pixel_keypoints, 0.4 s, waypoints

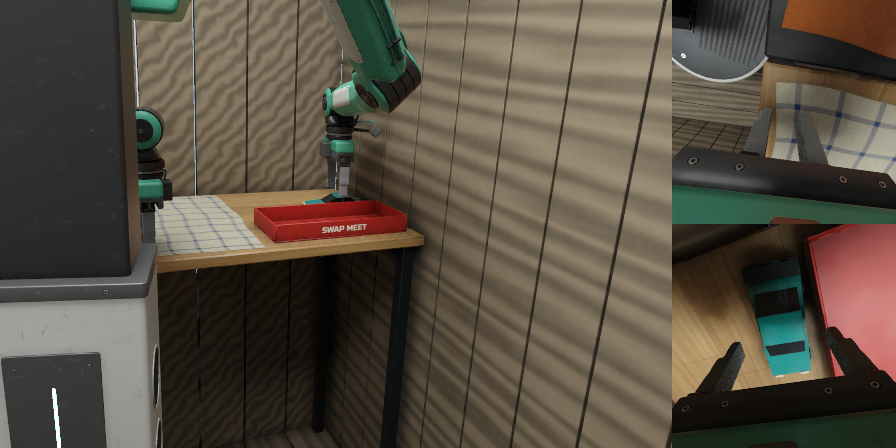R 2 -93 1436, -5 96 27, 30 27 -91, 94. L -350 31 1065, -4 96 27, -40 -26 88, 28. Base. Camera 373, 5 -96 -28

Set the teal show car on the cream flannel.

R500396506492458506505474506 L309429499310517499313529499 B500500500
